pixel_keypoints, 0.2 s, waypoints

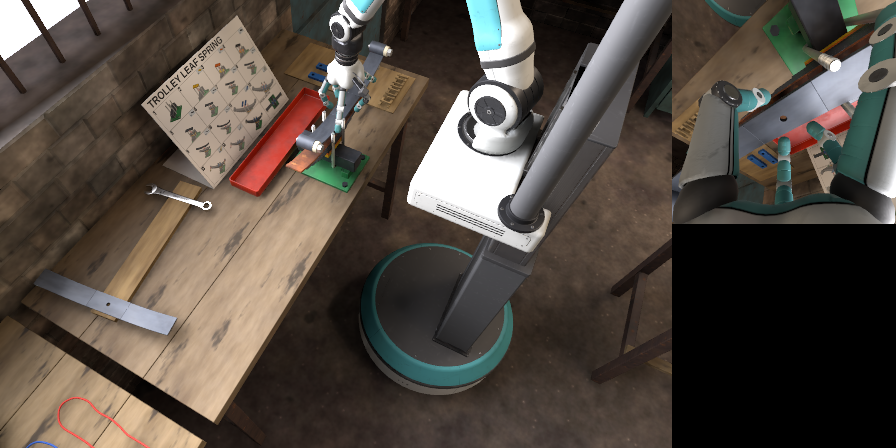R 25 -345 1297, -2 53 85, -89 -40 23, 62, tips 0 -39 146, 113 -36 129, 23 32 147, -23 32 147, -113 -37 129. Base. Camera 1923, 0 -53 -85

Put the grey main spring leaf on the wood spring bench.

R509270505519327505497314504t500500500i500500500m500499500r500500500l500500500 B500500500
